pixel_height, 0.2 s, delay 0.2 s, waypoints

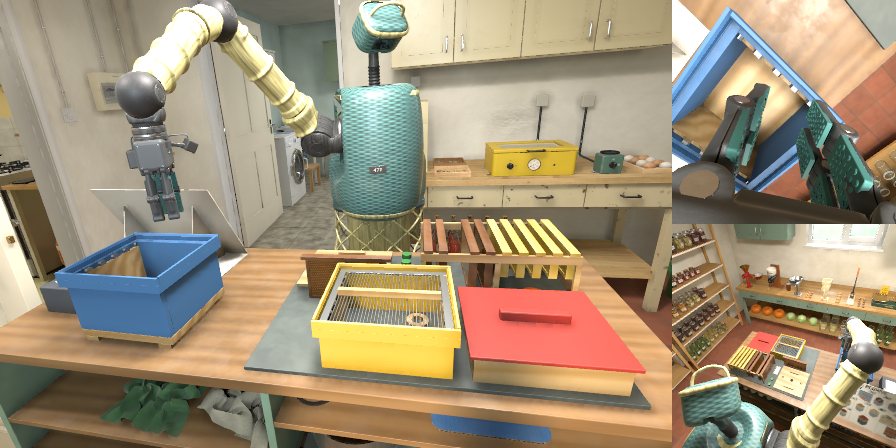R -378 212 759, 0 100 0, 23 0 -97, 39. Base. Camera 497, -2 34 94, 100 7 0

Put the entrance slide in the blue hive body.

R121222274499534501499 B500500500
